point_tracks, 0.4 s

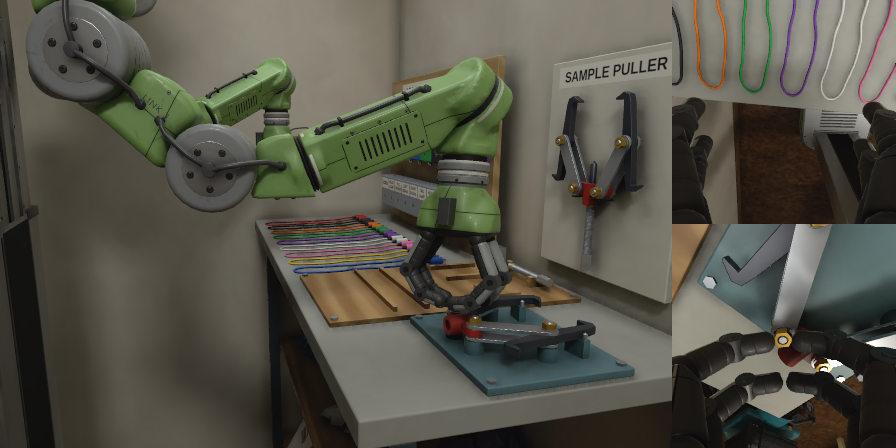R 139 103 619, -8 100 6, 84 10 -54, 12, tips 18 -14 131, 18 14 131, -18 9 129, -18 -9 129. L -135 -80 1205, 1 98 18, 31 17 -94, 126, tips 18 74 147, 18 -74 147, -18 -74 147, -18 74 147. Base. Camera 259, -1 -98 -18
0: (458.6, 209.6, 0.612)
1: (437.3, 306.1, 0.627)
2: (462.5, 311.0, 0.610)
3: (0.018, -0.014, 0.131)
4: (0.018, 0.014, 0.131)
5: (-0.018, 0.009, 0.129)
6: (-0.018, -0.009, 0.129)
10: (276.1, 137.4, 1.183)
11: (284.2, 192.6, 1.137)
12: (271.5, 185.8, 1.274)
13: (0.018, 0.074, 0.147)
14: (0.018, -0.074, 0.147)
15: (-0.018, -0.074, 0.147)
16: (-0.018, 0.074, 0.147)
base: (0.000, 0.000, 0.000)

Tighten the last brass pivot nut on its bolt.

0: (458.4, 210.1, 0.612)
1: (451.6, 311.5, 0.610)
2: (475.2, 307.3, 0.624)
3: (0.018, -0.015, 0.131)
4: (0.018, 0.015, 0.131)
5: (-0.018, 0.015, 0.130)
6: (-0.018, -0.014, 0.130)
10: (275.9, 137.3, 1.183)
11: (284.0, 192.6, 1.137)
12: (271.3, 185.8, 1.274)
